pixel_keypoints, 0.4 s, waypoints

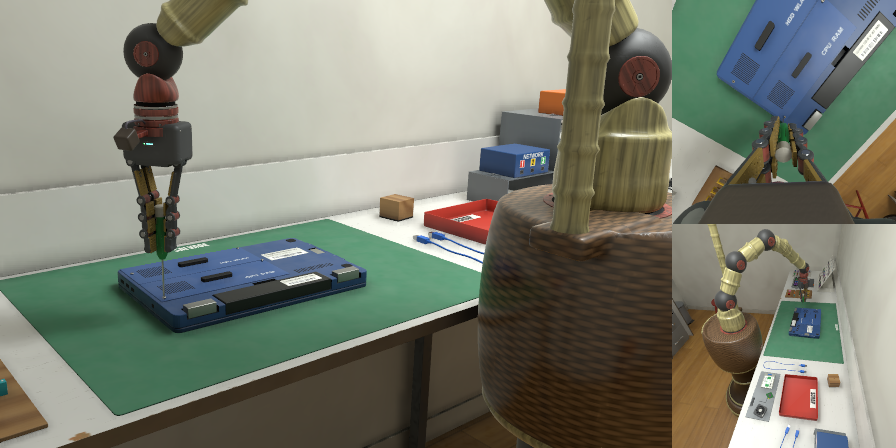R -267 22 1080, -2 96 28, 97 9 -24, 13. Base. Camera 448, 2 -96 -27

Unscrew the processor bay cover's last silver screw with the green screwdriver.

R325390502323504500334506503 B501500500
